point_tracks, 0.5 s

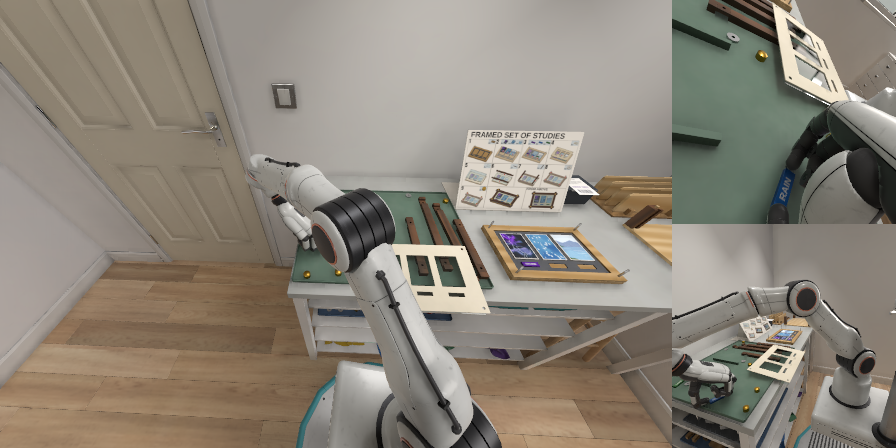R -79 67 784, 0 70 71, 86 36 -35, 27, tips 23 33 154, 23 100 156, 9 62 106, -14 57 94, -30 55 84. Base. Camera 609, 0 -71 -71
0: (309.6, 217.6, 0.698)
1: (307.0, 239.6, 0.792)
2: (318.0, 244.8, 0.776)
3: (0.023, 0.033, 0.154)
4: (0.023, 0.100, 0.156)
5: (0.009, 0.062, 0.106)
6: (-0.014, 0.057, 0.094)
7: (-0.030, 0.055, 0.084)
base: (0.000, 0.000, 0.000)

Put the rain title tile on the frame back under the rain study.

0: (309.4, 216.9, 0.697)
1: (309.2, 240.2, 0.787)
2: (316.0, 243.4, 0.777)
3: (0.024, 0.040, 0.155)
4: (0.024, 0.095, 0.156)
6: (-0.014, 0.057, 0.095)
